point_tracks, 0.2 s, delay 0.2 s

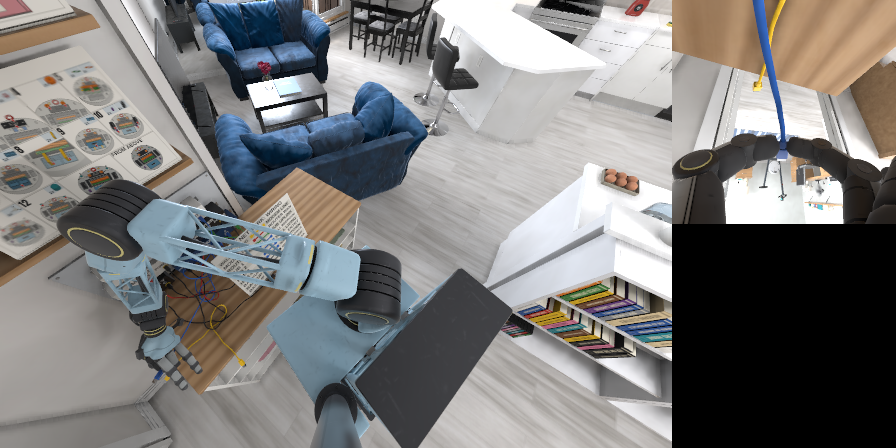R -626 528 812, -10 94 32, 96 17 -22, 7, tips 0 -17 159, 30 126 155, 0 13 161, -30 126 155. Base. Camera 1898, 0 -54 -84
0: (157.3, 343.0, 0.774)
1: (159.4, 367.5, 0.815)
2: (165.3, 369.8, 0.809)
3: (0.000, -0.017, 0.159)
4: (0.030, 0.126, 0.155)
5: (0.000, 0.013, 0.161)
6: (-0.030, 0.126, 0.155)
base: (0.000, 0.000, 0.000)

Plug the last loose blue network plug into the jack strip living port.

0: (151.2, 349.3, 0.753)
1: (152.5, 376.1, 0.787)
2: (157.1, 377.9, 0.783)
3: (0.000, -0.008, 0.154)
4: (0.030, 0.126, 0.156)
5: (0.000, -0.001, 0.153)
6: (-0.030, 0.125, 0.156)
